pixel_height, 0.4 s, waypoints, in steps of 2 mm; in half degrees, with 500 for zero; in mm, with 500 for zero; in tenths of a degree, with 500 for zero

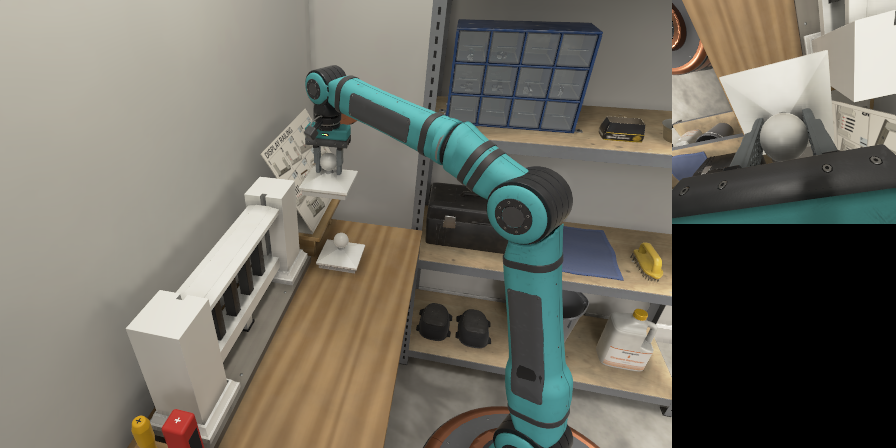R -26 531 1093, 0 100 1, -97 0 26, 47. Base. Camera 1637, -1 54 84, 100 1 0

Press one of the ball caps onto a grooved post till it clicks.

R271158567499500500490 B500500500
